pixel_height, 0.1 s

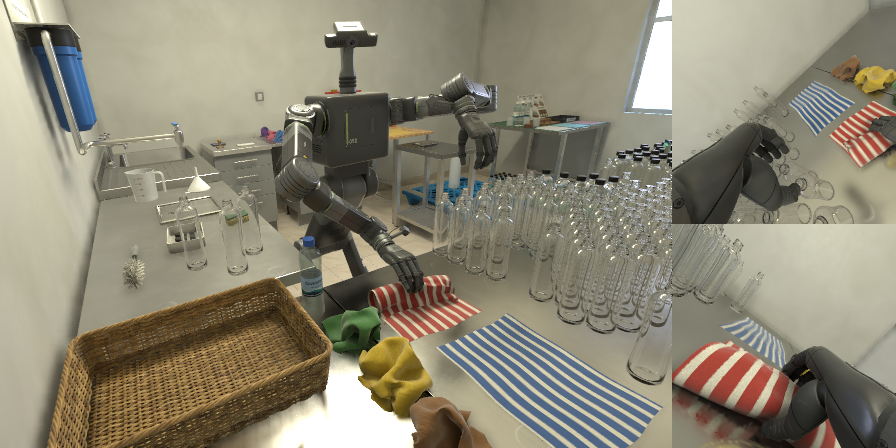R 195 559 869, 23 84 -49, 37 -54 -76, 57, tips 16 -1 124, 21 71 125, 4 70 125, -13 68 121, -28 88 110. L 377 242 1014, 0 100 0, -38 0 93, 45, tips 15 -17 124, 21 -77 125, 4 -77 125, -13 -77 121, -28 -79 110. Base. Camera 604, -2 38 93, 100 4 0

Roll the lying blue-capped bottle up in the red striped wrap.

R412286046500500500485t500533498i500488497m500493498r500497499l500501500 L470162363t500500500i500500500m500500500r500500500l500500500 B500500500
